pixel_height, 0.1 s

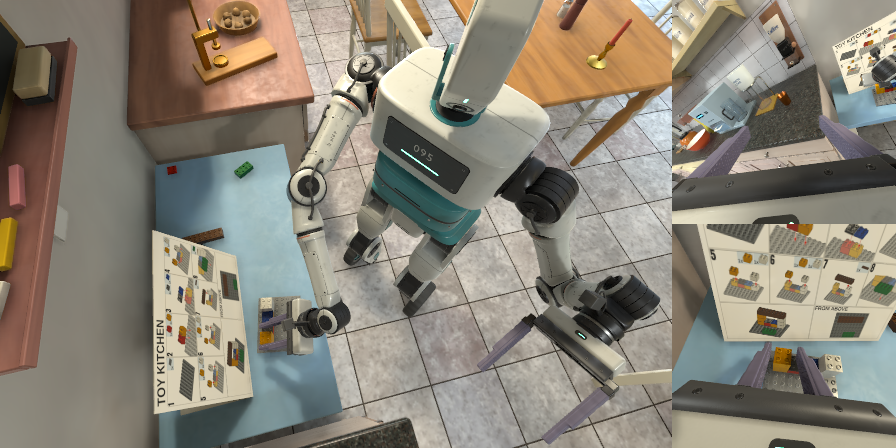R -165 999 161, -71 70 -5, -7 0 100, 46. L 329 671 8, -72 37 -59, -43 43 79, 128. Base. Camera 1078, 3 89 45, 100 -3 0

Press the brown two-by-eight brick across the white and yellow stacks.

R262332110500504498500 L514396406 B500500500
